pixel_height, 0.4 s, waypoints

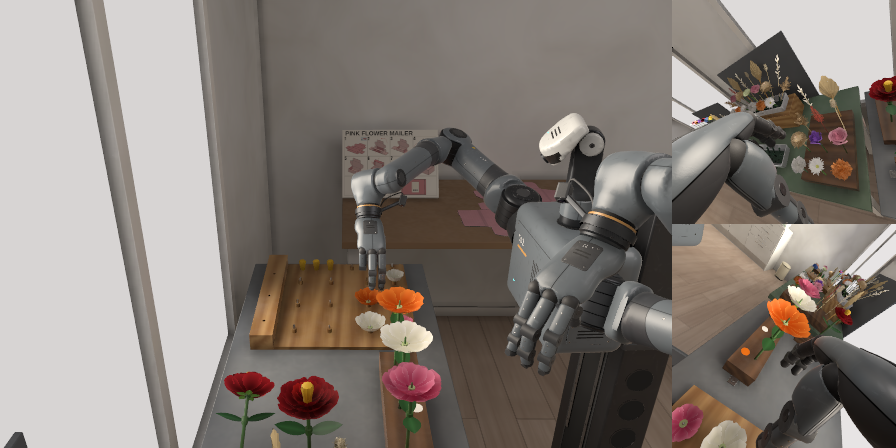R 93 691 1198, -1 100 0, -1 0 -100, 86, tips 16 -5 124, 28 98 125, 6 98 125, -13 40 66. L 274 438 599, -1 100 0, 80 1 60, 96, tips 17 13 122, 29 -106 123, 6 -107 125, -18 -107 121. Base. Camera 910, 0 42 91, 100 1 0

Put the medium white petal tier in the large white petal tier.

R370306090501500500499t500500500i500500500m500500500r500500500 L547333472 B500500500
